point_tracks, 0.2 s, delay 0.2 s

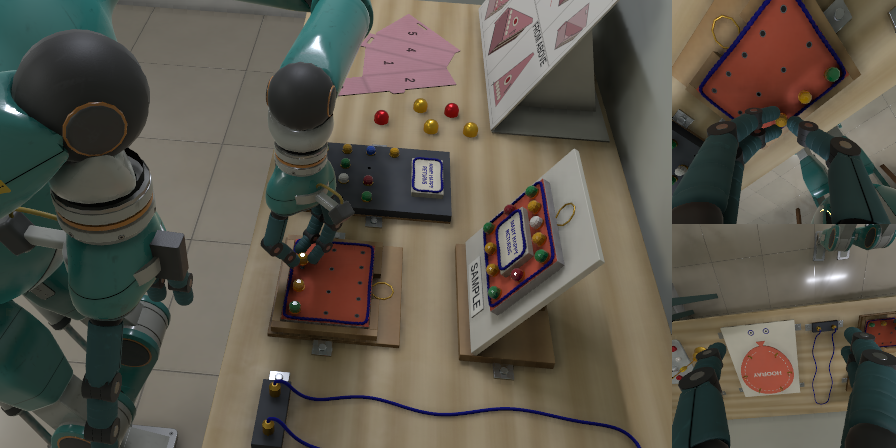R -148 102 590, -3 74 68, 15 -67 73, 126, tips 0 -75 146, 12 74 147, -12 74 147. L -45 37 989, -3 74 67, -77 41 -48, 6, tips 0 12 145, 12 -12 146, -12 -10 146. Base. Camera 744, 3 -73 -68
0: (114.2, 244.2, 0.509)
1: (103.5, 442.2, 0.537)
2: (168.7, 287.8, 0.643)
3: (0.000, -0.075, 0.146)
4: (0.012, 0.074, 0.147)
5: (-0.012, 0.074, 0.147)
10: (299.8, 178.6, 0.908)
11: (291.2, 256.4, 0.983)
12: (307.5, 247.8, 0.995)
13: (0.000, 0.012, 0.145)
14: (0.012, -0.012, 0.146)
15: (-0.012, -0.010, 0.146)
base: (0.000, 0.000, 0.000)

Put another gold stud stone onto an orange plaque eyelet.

0: (113.9, 244.3, 0.509)
1: (103.3, 442.4, 0.537)
2: (168.6, 287.8, 0.643)
10: (300.4, 181.1, 0.910)
11: (292.4, 258.3, 0.986)
12: (307.2, 250.4, 0.997)
13: (0.000, 0.010, 0.144)
14: (0.012, -0.011, 0.147)
15: (-0.012, -0.009, 0.146)
